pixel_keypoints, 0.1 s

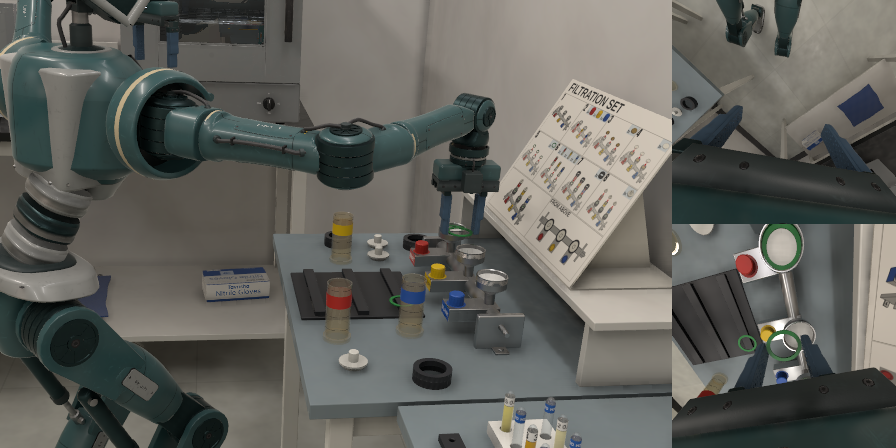R 224 5 1483, -6 94 33, 99 0 16, 46. L -389 -358 1771, -5 94 33, -72 -27 64, 110. Base. Camera 1391, 5 -94 -33

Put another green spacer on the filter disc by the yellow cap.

R641411500617507500650507499 L319166500 B500500500
